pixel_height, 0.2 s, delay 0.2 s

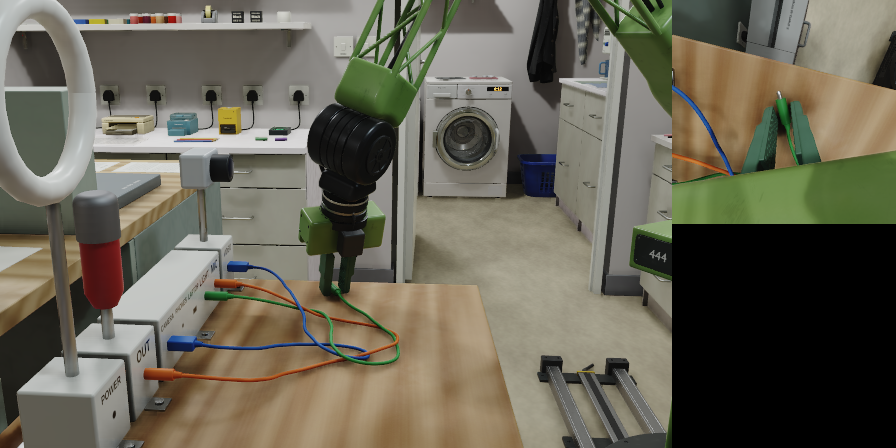R -6 368 969, -11 96 27, 93 0 37, 19. Camera 369, 0 26 97, 100 1 0

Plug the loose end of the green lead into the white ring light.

R333291002500500500482
